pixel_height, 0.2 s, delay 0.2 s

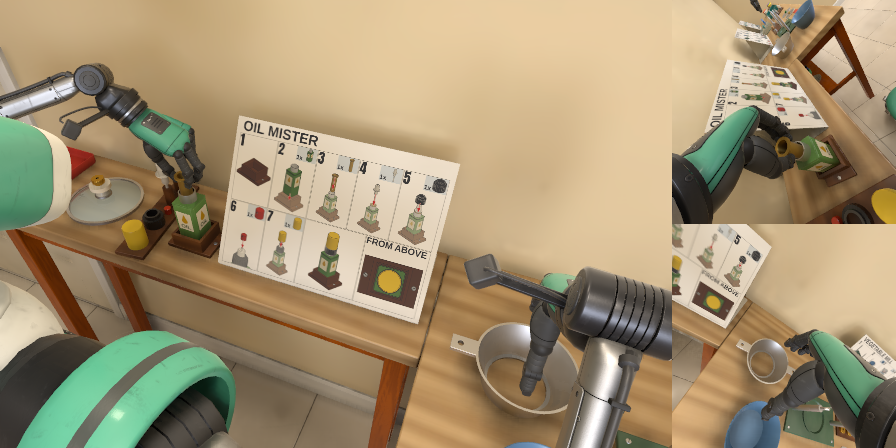R 249 459 302, 0 100 0, 43 0 90, 96, tips 15 -12 123, 21 106 124, 4 106 125, -13 107 122, -28 104 102. L -278 536 705, 13 98 13, -93 8 35, 17, tips 14 -29 124, 23 -61 125, 6 -62 125, -10 -42 56, -22 -42 51. Base. Camera 705, 2 68 74, 100 -3 0

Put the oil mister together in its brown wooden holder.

R535342246 L184184153500500500486t501490497i499505498m500505498r500500500l501501500 B500500500
